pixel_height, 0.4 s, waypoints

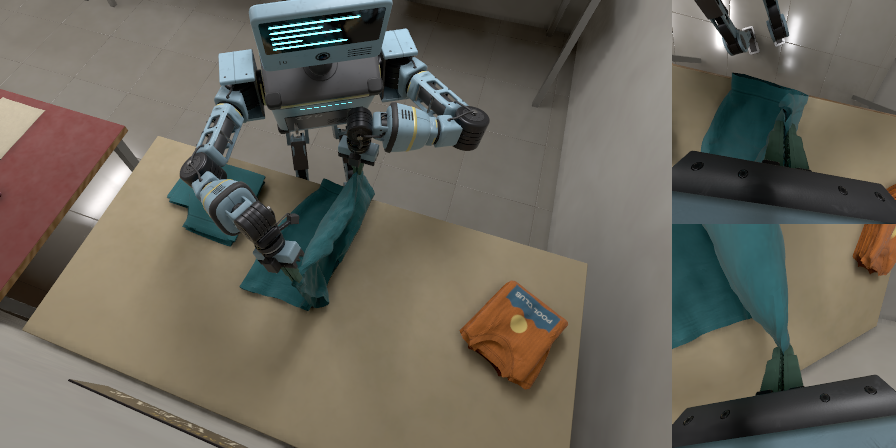R -131 987 351, 35 88 -32, 86 -43 -28, 3. L 38 1058 727, 0 100 0, 94 0 -35, 4. Base. Camera 1239, -3 89 45, 100 3 0

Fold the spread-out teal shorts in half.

R313280267486501488502 L368170194500499499498 B500500500
